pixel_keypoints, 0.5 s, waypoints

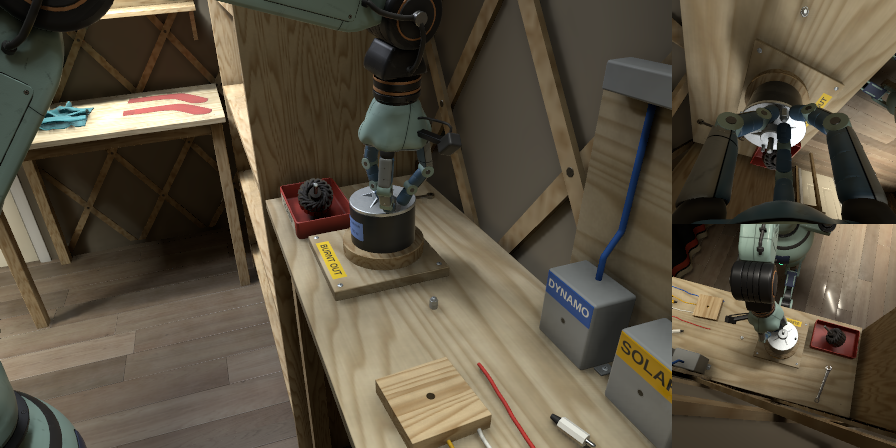R 80 -38 712, 3 82 57, -98 13 -14, 15, tips 0 -15 147, 13 8 147, -13 8 147. Base. Camera 442, -6 -87 -48

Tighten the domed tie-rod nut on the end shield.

R558345502563460501546463503t500505500i496497500m505497500
